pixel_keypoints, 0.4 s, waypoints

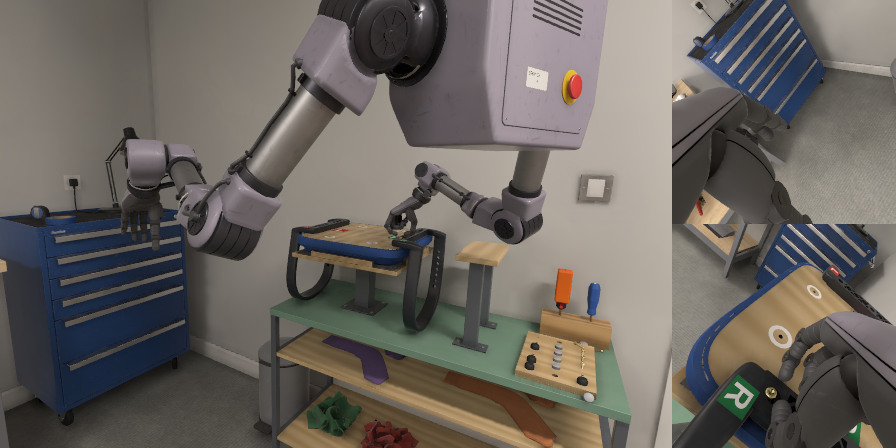R 216 42 1218, 0 99 13, -91 -6 41, 8, tips 15 30 109, 22 63 110, 5 43 74, -11 40 66, -27 37 59. L -441 40 878, -2 99 17, 55 15 -82, 96, tips 15 12 123, 26 -105 124, 5 -106 125, -16 -106 122, -40 -102 103. Base. Camera 1263, 2 -99 -17

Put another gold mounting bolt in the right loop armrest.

R562462493565518492557517492t500500500i499500500m500500500r500500500l500500500 L313449500 B500500500
